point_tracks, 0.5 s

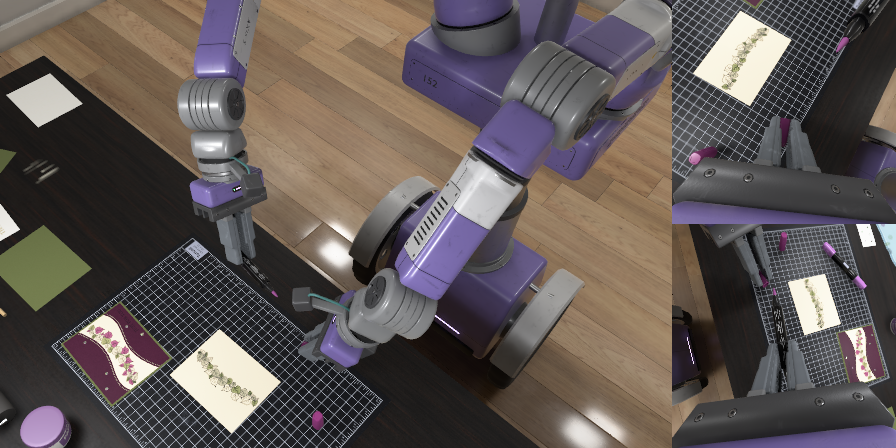R -142 41 913, 10 90 43, -72 36 -59, 13. L -35 182 914, -50 38 78, 35 -73 58, 13. Camera 879, 2 -60 -80
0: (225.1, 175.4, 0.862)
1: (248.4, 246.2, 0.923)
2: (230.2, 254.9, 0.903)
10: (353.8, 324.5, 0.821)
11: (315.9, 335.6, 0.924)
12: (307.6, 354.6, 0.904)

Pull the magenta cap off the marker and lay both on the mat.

0: (225.3, 175.3, 0.862)
1: (245.1, 247.7, 0.919)
2: (234.0, 253.0, 0.907)
10: (353.6, 330.4, 0.835)
11: (319.1, 331.7, 0.947)
12: (304.6, 370.0, 0.908)
